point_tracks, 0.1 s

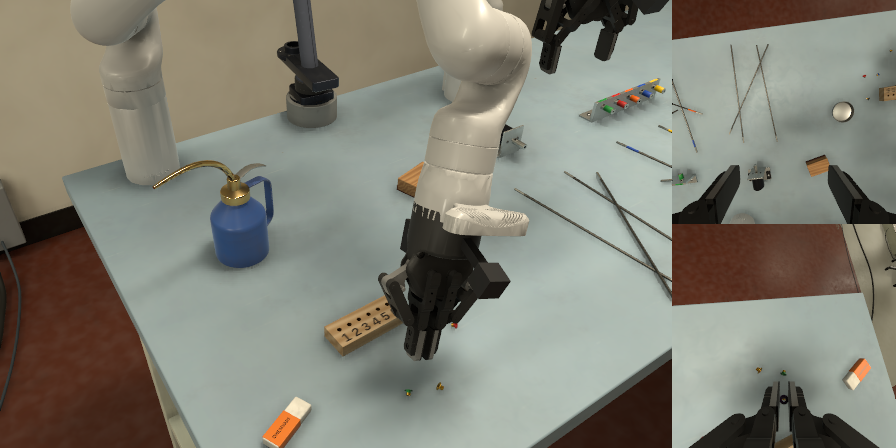R 95 123 658, -15 95 26, -90 -3 -43, 9. L 311 -216 774, 0 78 62, -90 27 -34, 85. Camera 577, 0 -78 -62
0: (443.7, 231.1, 0.627)
1: (432.9, 334.5, 0.664)
2: (411.1, 335.9, 0.652)
10: (601.6, -43.3, 0.699)
11: (544.1, 62.8, 0.756)
12: (606.5, 48.3, 0.792)

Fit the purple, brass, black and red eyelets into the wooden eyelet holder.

0: (429.5, 217.9, 0.652)
1: (416.4, 323.2, 0.674)
2: (395.0, 320.9, 0.666)
10: (601.2, -43.8, 0.699)
11: (543.9, 62.4, 0.755)
12: (606.4, 47.9, 0.791)
